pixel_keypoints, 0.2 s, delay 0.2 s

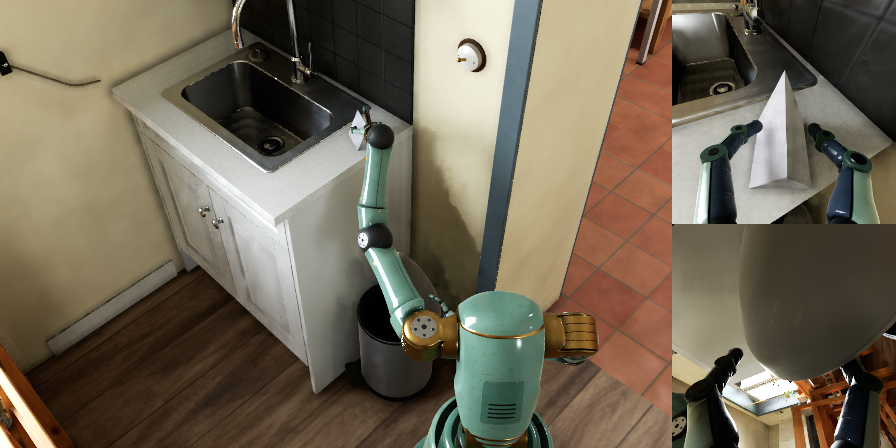R 266 244 2017, -80 -43 42, -23 86 45, 66, tips 0 -39 97, 0 38 97. L 74 -261 1852, -21 -29 93, 96 -24 14, 35, tips 0 24 96, 0 -22 97. Camera 2115, -6 -69 -72

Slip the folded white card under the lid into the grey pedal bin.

R625654500594607501585639499i500498500 L538364501534351500519356501t500496500i500504500
